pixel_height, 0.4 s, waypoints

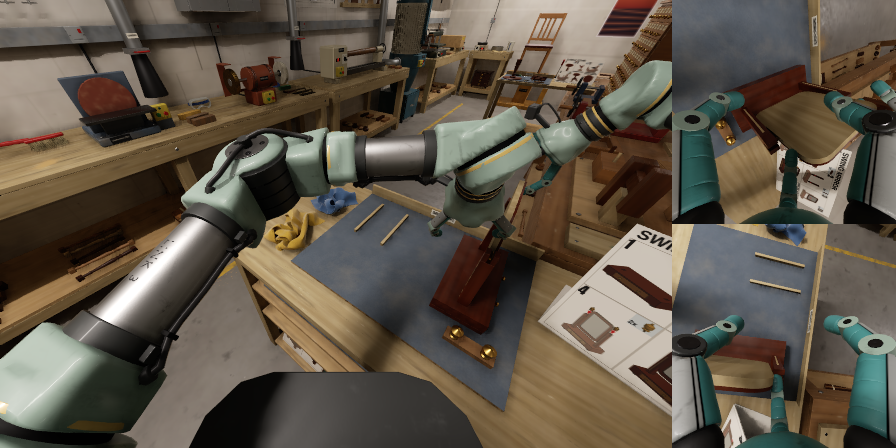R 411 288 515, -43 82 37, 80 16 58, 101, tips 0 -58 147, 50 29 147, -57 20 146. L 264 313 362, 37 82 43, 22 -53 82, 99, tips 0 58 146, 50 -29 147, -54 -18 146. Base. Head 0 41. Camera 602, 0 66 75, 100 0 0

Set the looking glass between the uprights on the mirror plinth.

R515150368499501501499t500499500i500500500m502499500 L475198344500498499501i500500500m503493501 B500500500
